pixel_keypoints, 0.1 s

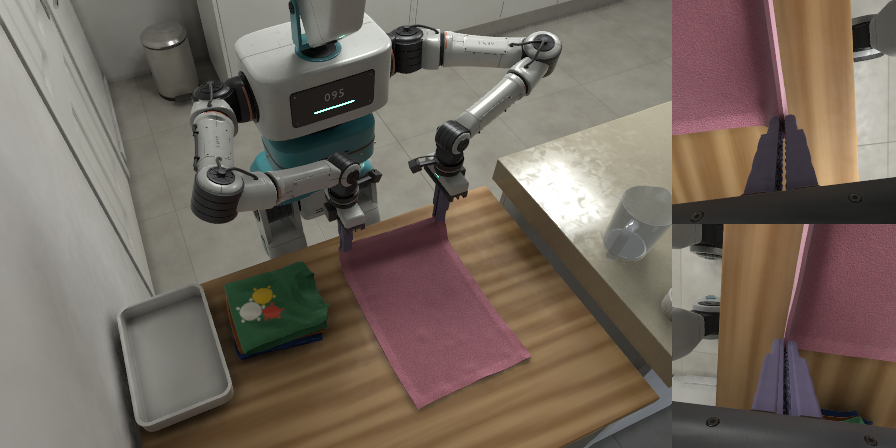R 25 52 1336, 4 66 75, 39 69 -62, 3. L 268 -23 1390, 3 66 75, -38 -69 62, 5. Base. Camera 1952, -2 -63 -78

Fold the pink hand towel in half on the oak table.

R510481478511527477514533480 L612433479603478482609491478 B500500500
